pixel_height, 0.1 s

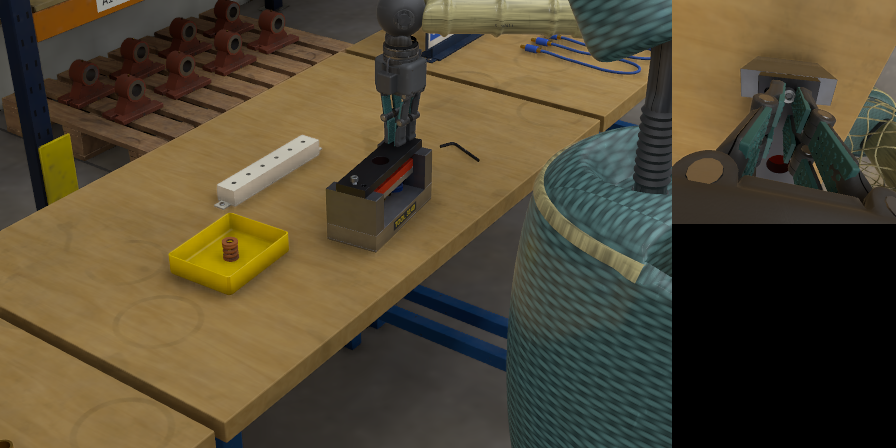R 94 910 1853, -1 100 0, 76 0 -65, 11. Base. Camera 1051, -1 51 86, 100 3 0

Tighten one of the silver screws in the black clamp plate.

R400131142500478500511 B500500500
